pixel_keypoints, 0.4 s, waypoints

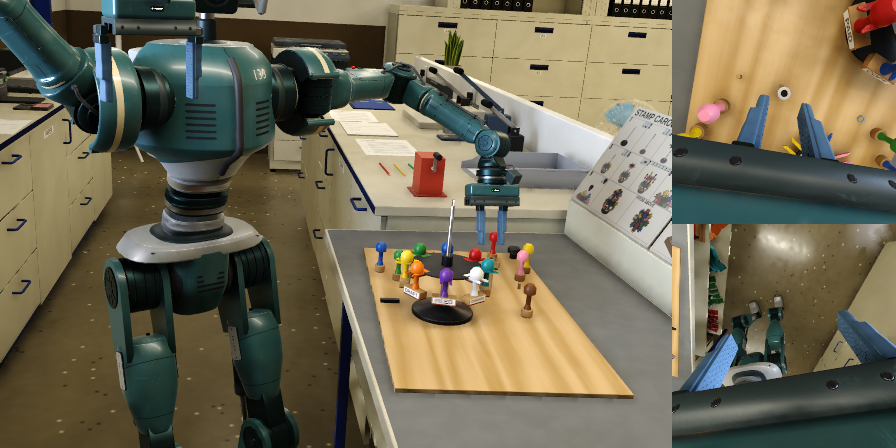R -247 -178 995, -5 95 30, -80 14 -58, 110. L 341 33 1639, -2 100 -1, -99 -2 -13, 32. Base. Camera 621, 5 -95 -30

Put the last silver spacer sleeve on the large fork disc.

R314160500 L653475500642556501664556501 B500500500
